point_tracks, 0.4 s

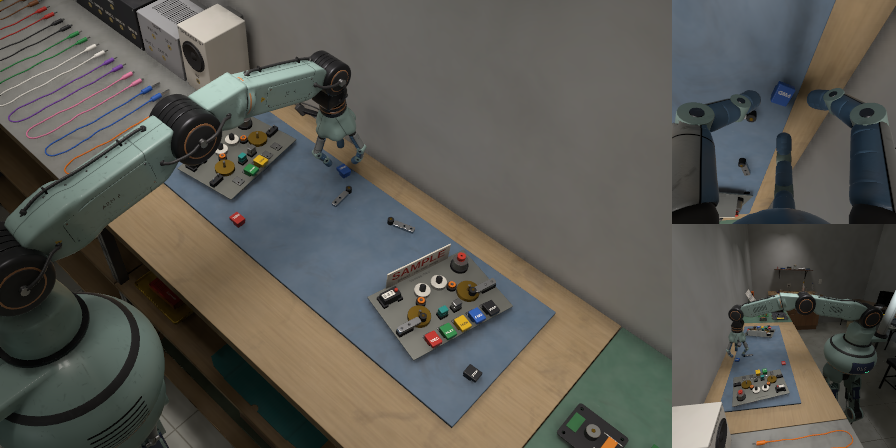R 12 -164 1640, 12 59 80, 84 -49 23, 53, tips 0 -34 147, 30 17 147, -30 17 147. Base. Camera 2085, 2 -64 -77
0: (334.1, 117.1, 1.544)
1: (327.0, 160.5, 1.632)
2: (353.1, 146.1, 1.649)
3: (0.000, -0.034, 0.147)
4: (0.030, 0.017, 0.147)
5: (-0.030, 0.017, 0.147)
base: (0.000, 0.000, 0.000)

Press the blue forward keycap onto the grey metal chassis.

0: (334.7, 120.7, 1.550)
1: (328.7, 164.1, 1.637)
2: (353.9, 148.6, 1.656)
